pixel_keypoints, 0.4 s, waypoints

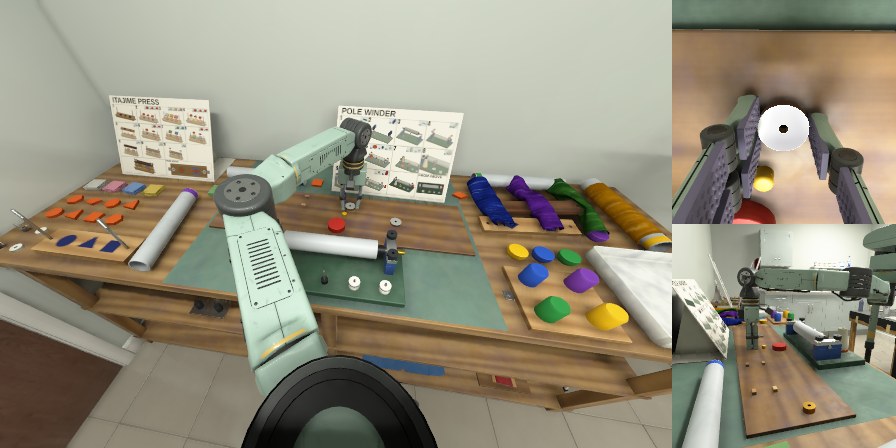R 51 -72 781, 0 70 71, 99 10 -10, 34. Base. Head 2 45. Camera 529, 0 -71 -71

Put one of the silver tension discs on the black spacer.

R515418487511464487516465491 B500500500
